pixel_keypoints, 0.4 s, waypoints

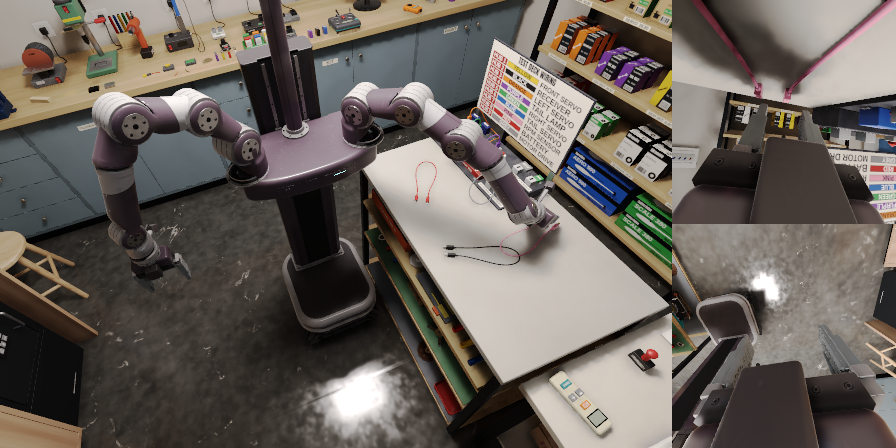R -477 161 1022, 8 62 78, -93 33 -17, 94. L 686 -34 1161, 72 0 69, -53 -64 55, 46. Base. Camera 978, -8 -63 -78

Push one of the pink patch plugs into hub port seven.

R313548500 L695482503700475502717494502 B500500500
